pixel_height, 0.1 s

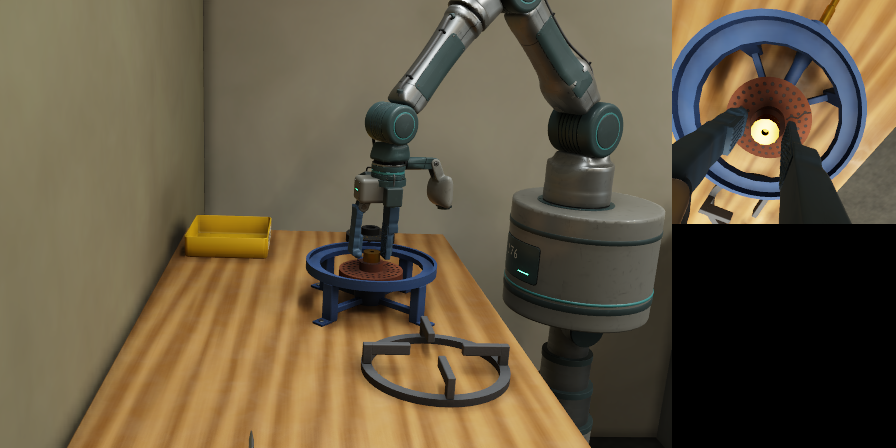R 107 413 1345, -1 100 0, 96 1 27, 46. Camera 522, 1 26 97, 100 -4 0

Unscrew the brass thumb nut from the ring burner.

R382253108499555500500
